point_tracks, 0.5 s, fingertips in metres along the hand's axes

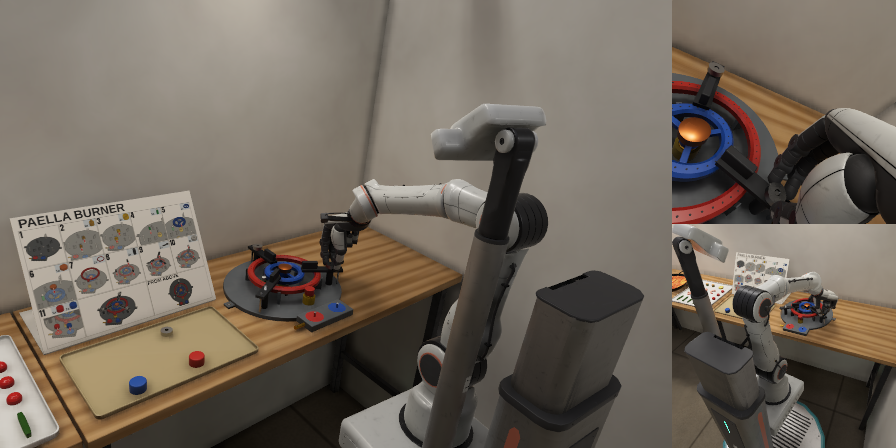R -9 112 1480, -13 90 42, -32 -44 84, 11, tips 15 51 175, 35 86 178, 9 80 176, -14 60 80, -31 59 72. Base. Camera 760, 12 -91 -39
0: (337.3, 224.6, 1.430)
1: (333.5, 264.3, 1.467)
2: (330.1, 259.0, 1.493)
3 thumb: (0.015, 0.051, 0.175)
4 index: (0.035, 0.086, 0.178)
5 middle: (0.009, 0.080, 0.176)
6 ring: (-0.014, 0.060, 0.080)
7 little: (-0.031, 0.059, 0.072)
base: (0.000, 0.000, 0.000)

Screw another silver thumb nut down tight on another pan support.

0: (336.6, 224.3, 1.429)
1: (331.9, 263.1, 1.471)
2: (330.8, 259.6, 1.489)
3 thumb: (0.031, 0.085, 0.161)
4 index: (0.030, 0.066, 0.170)
5 middle: (0.008, 0.068, 0.170)
6 ring: (-0.014, 0.062, 0.079)
7 little: (-0.030, 0.059, 0.072)
